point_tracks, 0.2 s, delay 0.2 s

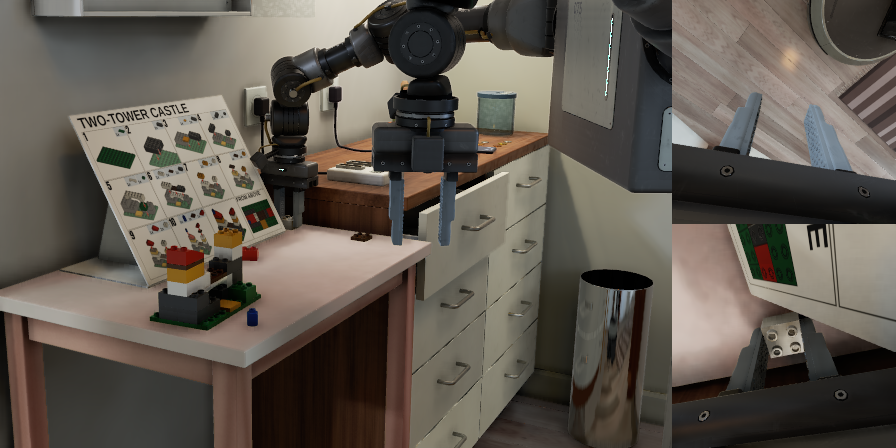R -96 -9 1822, -2 97 24, -88 -13 46, 30. L 94 10 994, -1 97 24, 100 1 2, 41. Base. Camera 441, 1 -97 -24
0: (288.2, 160.3, 1.793)
1: (298.5, 220.1, 1.810)
2: (277.4, 217.0, 1.833)
10: (423.8, 124.8, 0.965)
11: (447.2, 232.6, 0.994)
12: (392.2, 232.1, 0.993)
base: (0.000, 0.000, 0.000)

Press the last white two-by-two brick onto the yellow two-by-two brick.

0: (289.1, 156.4, 1.790)
1: (293.0, 215.3, 1.814)
2: (284.7, 214.1, 1.823)
10: (423.3, 124.8, 0.966)
11: (446.8, 232.6, 0.995)
12: (391.8, 232.1, 0.994)
